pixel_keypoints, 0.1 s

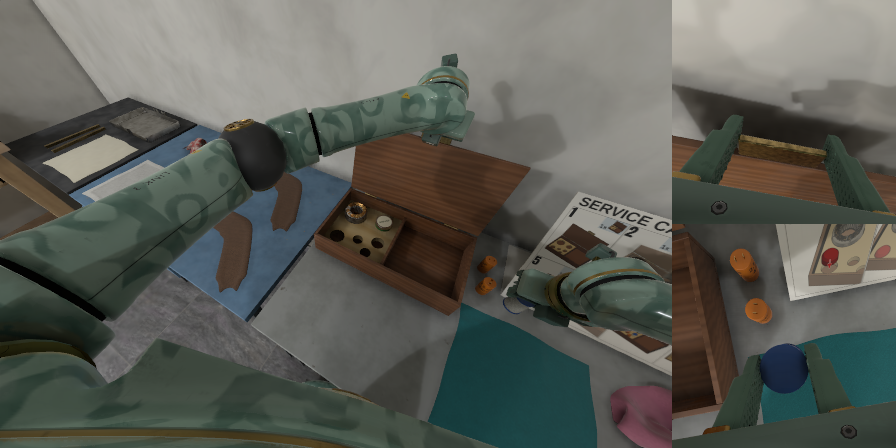R 390 152 473, 21 32 93, 86 39 -33, 36. L 242 -220 537, 41 -17 90, 86 40 -32, 70. Base. Head 14 52. Camera 610, 0 -62 -78

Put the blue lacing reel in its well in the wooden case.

R729606502675599498699616505 L603339540620364535586349528 E500500
